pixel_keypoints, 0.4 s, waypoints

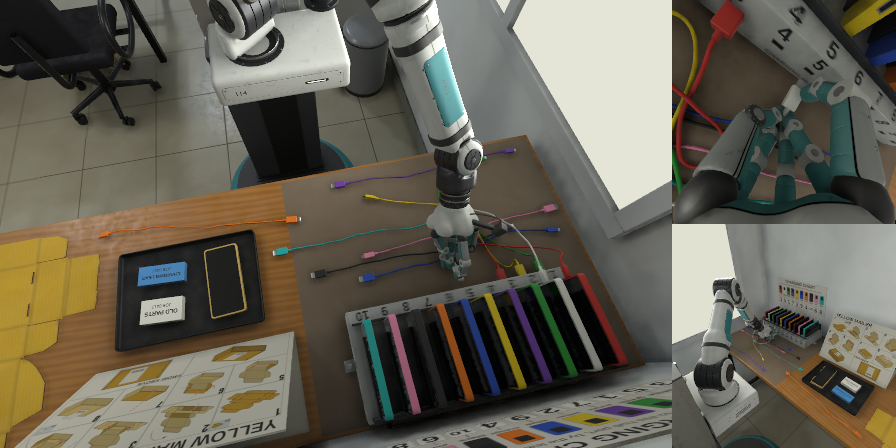R 258 85 779, 9 87 49, -98 0 18, 0, tips 0 -11 147, 41 -13 146, 6 -5 147, 0 6 150, -7 -2 151. Base. Camera 1599, -2 -39 -92

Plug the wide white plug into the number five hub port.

R615488498615556499609557497t500509496i495501499m490499496r504487494l515504492 B500500500
